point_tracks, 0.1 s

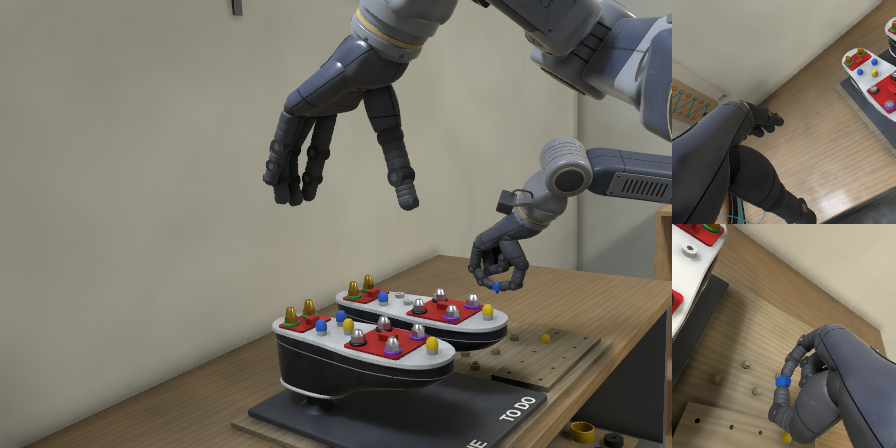R 261 109 1137, 7 98 21, -63 -12 77, 3, tips 18 33 106, 19 58 108, 7 44 63, -10 41 57, -22 41 52. L 15 -28 627, 6 98 20, 77 8 -64, 96, tips 15 12 123, 21 -106 124, 4 -106 125, -13 -107 122, -28 -104 102. Base. Camera 482, -6 -98 -20
0: (495.4, 217.7, 1.112)
1: (502.8, 291.9, 1.128)
2: (491.4, 289.2, 1.146)
3: (0.018, 0.033, 0.106)
4: (0.019, 0.058, 0.108)
5: (0.007, 0.044, 0.063)
6: (-0.010, 0.041, 0.057)
7: (-0.022, 0.041, 0.052)
10: (342.9, 53.1, 0.603)
11: (405.6, 195.2, 0.590)
12: (303.1, 188.5, 0.664)
13: (0.015, 0.012, 0.123)
14: (0.021, -0.106, 0.124)
15: (0.004, -0.106, 0.125)
16: (-0.013, -0.107, 0.122)
17: (-0.028, -0.104, 0.102)
base: (0.000, 0.000, 0.000)

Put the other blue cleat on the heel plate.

0: (463.7, 210.3, 1.092)
1: (471.0, 285.9, 1.109)
2: (461.7, 283.4, 1.125)
3: (0.018, 0.039, 0.103)
4: (0.019, 0.051, 0.104)
5: (0.007, 0.045, 0.063)
6: (-0.010, 0.042, 0.056)
7: (-0.021, 0.042, 0.051)
10: (342.7, 52.8, 0.603)
11: (405.5, 195.0, 0.590)
12: (303.1, 188.3, 0.664)
